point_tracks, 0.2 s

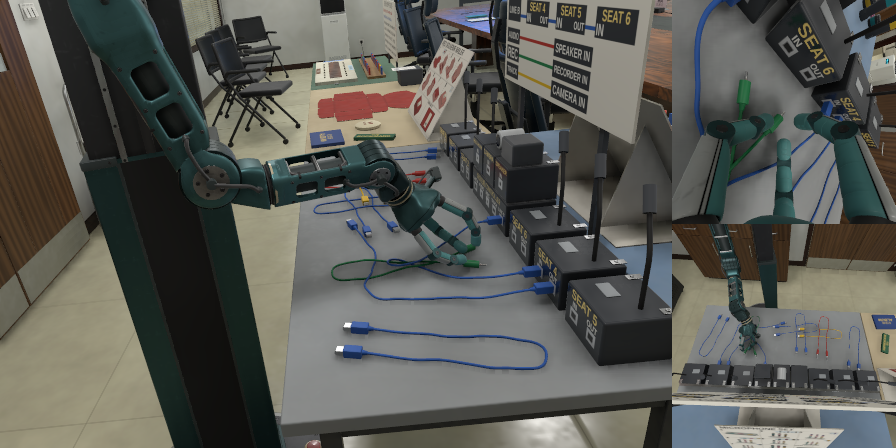R 235 43 949, 77 63 8, 7 5 -100, 29, tips 0 -23 153, 20 11 152, -20 12 152. Base. Camera 508, -10 -90 -43
0: (413.4, 205.2, 0.939)
1: (459.2, 245.4, 0.973)
2: (467.5, 248.0, 0.924)
3: (0.000, -0.023, 0.153)
4: (0.020, 0.011, 0.152)
5: (-0.020, 0.012, 0.152)
base: (0.000, 0.000, 0.000)

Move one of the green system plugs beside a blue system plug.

0: (419.3, 209.0, 0.938)
1: (462.8, 250.3, 0.975)
2: (471.8, 253.6, 0.926)
3: (0.000, -0.023, 0.152)
